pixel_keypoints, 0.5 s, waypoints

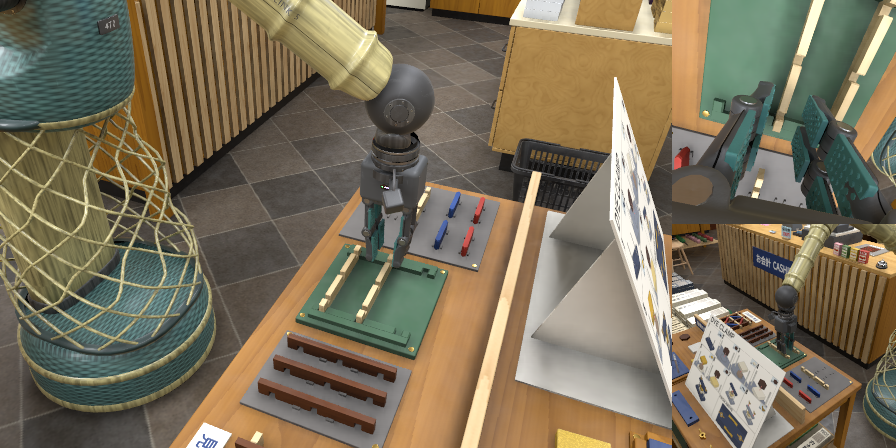R 78 31 837, -1 81 59, -92 -23 31, 28. Camera 575, 2 -81 -58

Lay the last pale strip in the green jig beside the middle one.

R592351678598449665572440662
